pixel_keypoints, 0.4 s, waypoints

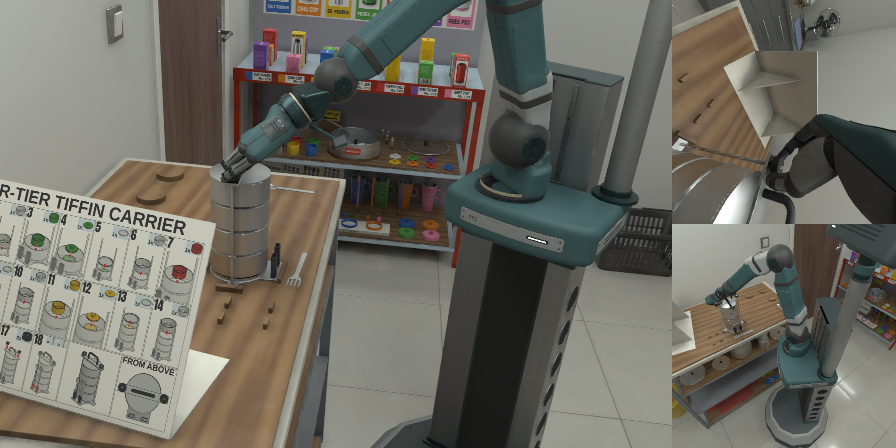R -177 -88 1221, -63 48 61, -49 36 -79, 12, tips 16 28 124, 16 66 125, 6 43 74. Base. Camera 1620, 6 -89 -45

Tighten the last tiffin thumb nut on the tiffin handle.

R413340497401420495392424505t501520494i503480493m500500495 B500500500
